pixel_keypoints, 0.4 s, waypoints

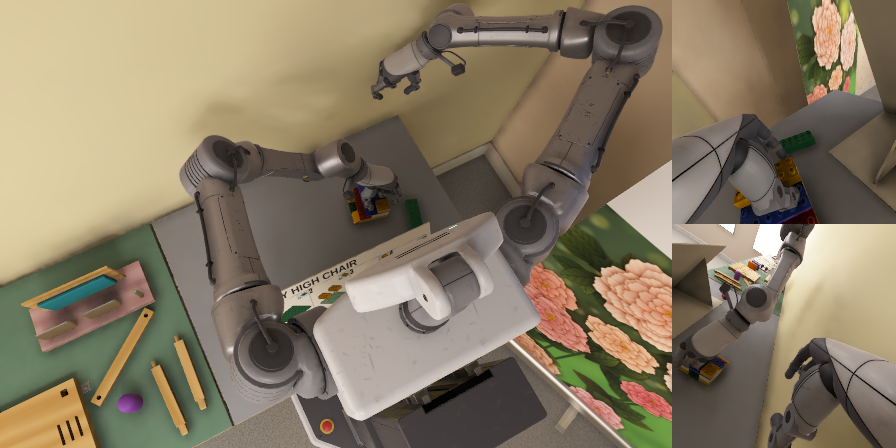R 143 -322 1261, -5 36 93, -98 19 -12, 35, tips 14 15 125, 16 86 127, 7 47 80, -11 43 71. L 125 -53 1360, 7 57 82, -97 25 -9, 28, tips 14 -20 134, 16 -82 135, 7 -48 76, -11 -45 66. Base. Camera 1335, 4 -33 -94

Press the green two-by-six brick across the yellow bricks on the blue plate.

R565261500568304500545309499t500500500i499500500m499500500r500500500 L553419482545466484560461484t500500500i500501500m500500505r500502504 B500500500
